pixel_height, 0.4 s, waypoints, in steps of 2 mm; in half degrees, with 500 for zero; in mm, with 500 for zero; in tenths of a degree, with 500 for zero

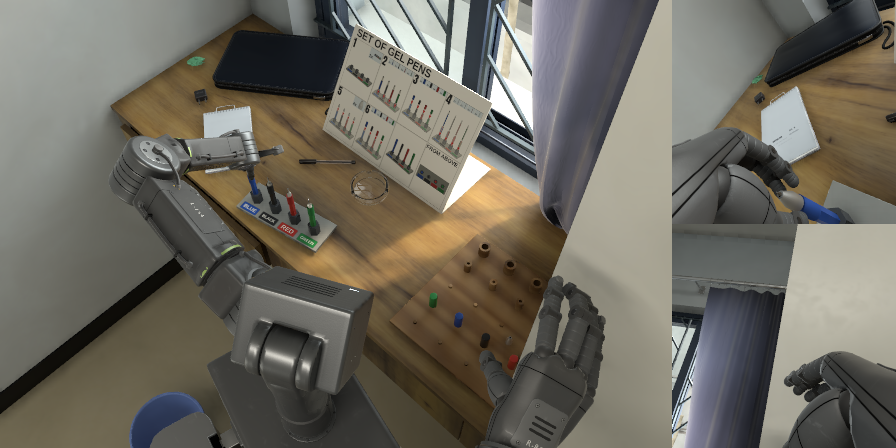R 122 525 248, 10 42 90, 57 -76 29, 81, tips 13 -10 103, 18 89 104, 3 90 105, -11 90 102, -24 88 86. L -302 1158 973, 1 100 0, 40 -1 -91, 20, tips 12 -23 105, 20 -56 106, 5 -56 105, -8 -33 55, -18 -33 49. Base. Camera 2165, -7 82 57, 100 8 0

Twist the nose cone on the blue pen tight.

R524324820500500500500t500500500 L249170504499432501480t500490499i499511499m500508499r500500500l499500500 B500500500
